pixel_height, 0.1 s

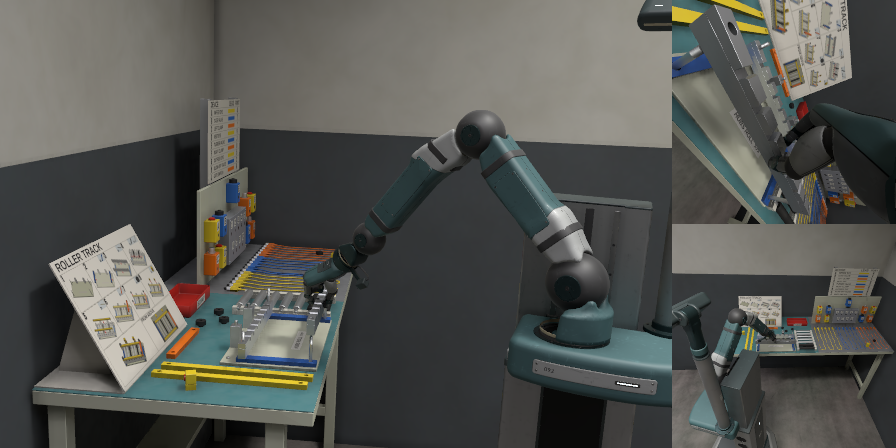R -20 518 1642, 2 87 49, -100 -1 7, 5, tips 16 32 124, 16 59 126, 7 45 62. Base. Camera 628, 1 19 98, 100 -4 0

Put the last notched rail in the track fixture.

R319303108501499501495t501519493i504481493m500500500 B500500500
